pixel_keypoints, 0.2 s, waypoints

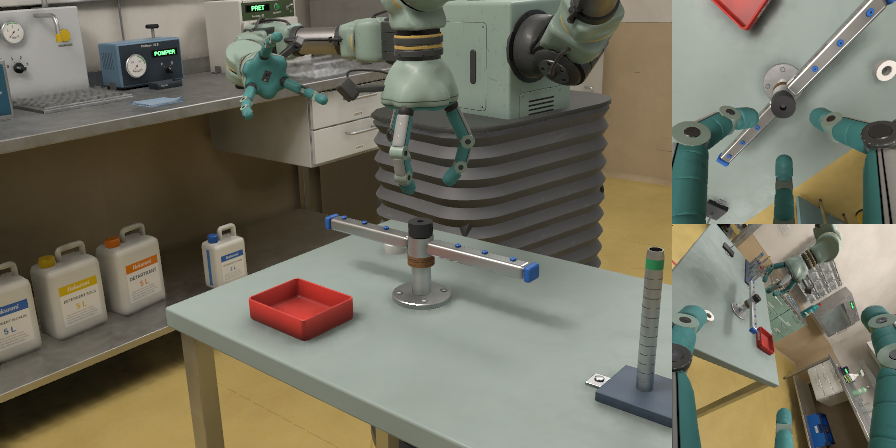R -95 -249 1341, 38 34 -86, -84 -26 -47, 142, tips 0 -82 147, 71 41 147, -71 41 147. L 110 -62 972, 6 95 31, -47 -25 85, 54, tips 0 35 147, 30 -17 147, -30 -17 147. Camera 421, -5 -95 -31

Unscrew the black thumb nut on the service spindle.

R426273500484313500405266500 L581326509571455501595470517t500496499i495503499m505503499
